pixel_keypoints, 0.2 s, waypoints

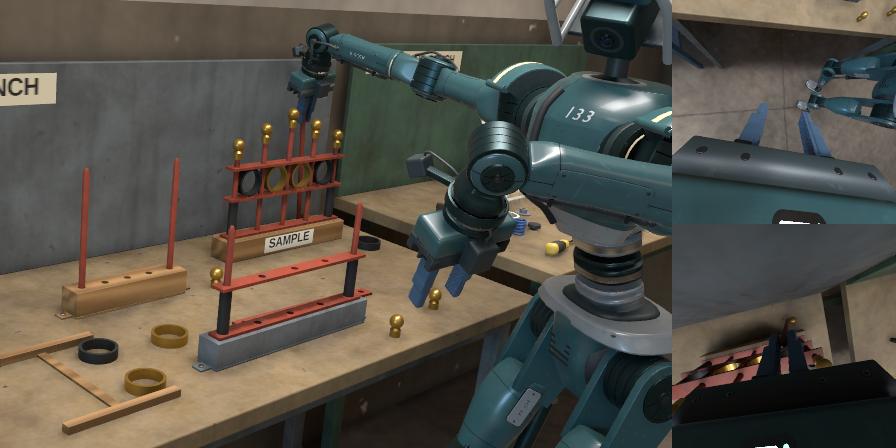R -78 -258 2220, -23 80 55, 69 -26 67, 11. L 120 78 1095, -23 70 67, 85 -19 49, 44. Base. Camera 700, 12 -95 -29

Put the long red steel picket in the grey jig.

R477272499463340501469338498 L632491500 B500500500
